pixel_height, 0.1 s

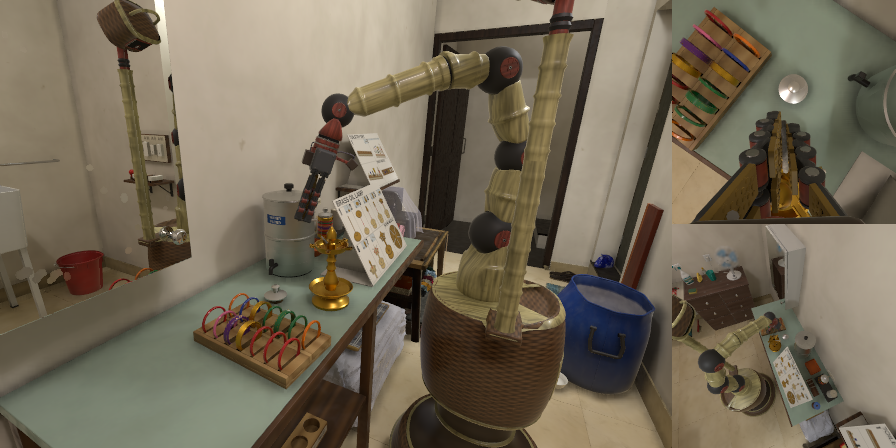R -81 236 873, -31 95 -5, -16 0 99, 4. Base. Camera 501, 1 29 96, 100 -2 0

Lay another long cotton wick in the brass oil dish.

R307225233500500500496 B500500500
